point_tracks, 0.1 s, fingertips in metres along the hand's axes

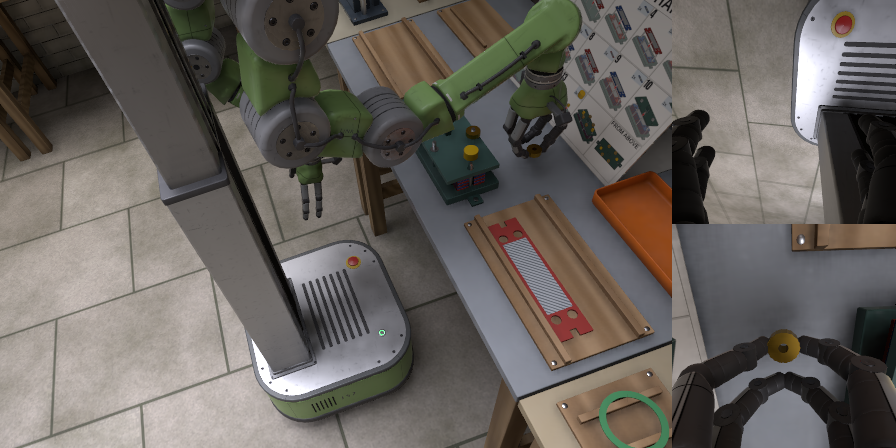R 373 -155 1008, 14 61 78, -95 31 -7, 20, tips 19 -18 146, 18 18 146, -18 5 145, -18 -5 145. L -86 -85 1454, -12 57 81, 30 80 -52, 126, tips 18 74 147, 18 -74 147, -18 -74 147, -18 74 147. Base. Camera 1601, -15 -60 -78
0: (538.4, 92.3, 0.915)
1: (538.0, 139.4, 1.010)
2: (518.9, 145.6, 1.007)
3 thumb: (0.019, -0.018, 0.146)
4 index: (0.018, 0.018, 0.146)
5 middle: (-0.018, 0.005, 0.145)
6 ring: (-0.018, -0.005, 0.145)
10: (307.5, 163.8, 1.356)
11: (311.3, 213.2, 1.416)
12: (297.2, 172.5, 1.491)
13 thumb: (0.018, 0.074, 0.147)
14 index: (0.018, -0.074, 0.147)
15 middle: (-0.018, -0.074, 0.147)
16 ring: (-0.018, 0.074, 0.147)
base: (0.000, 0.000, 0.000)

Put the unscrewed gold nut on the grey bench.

0: (535.2, 104.1, 0.936)
1: (532.0, 150.1, 1.030)
2: (520.3, 154.0, 1.029)
3 thumb: (0.019, 0.008, 0.133)
4 index: (0.018, -0.018, 0.126)
5 middle: (-0.018, -0.027, 0.122)
6 ring: (-0.018, 0.027, 0.122)
10: (307.6, 163.8, 1.356)
11: (311.3, 213.2, 1.416)
12: (297.3, 172.5, 1.491)
